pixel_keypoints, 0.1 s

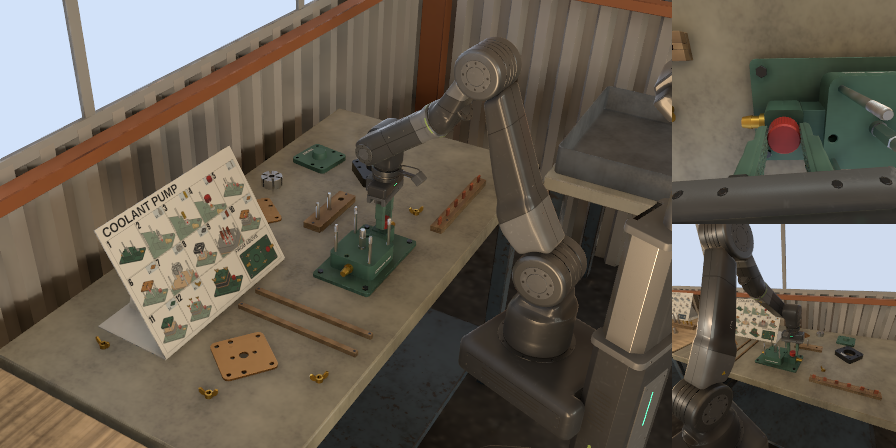R 116 -11 2008, -1 83 55, -45 49 -75, 33. Base. Camera 1169, 1 -83 -55

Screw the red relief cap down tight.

R549428500552481503541501497 B500500500
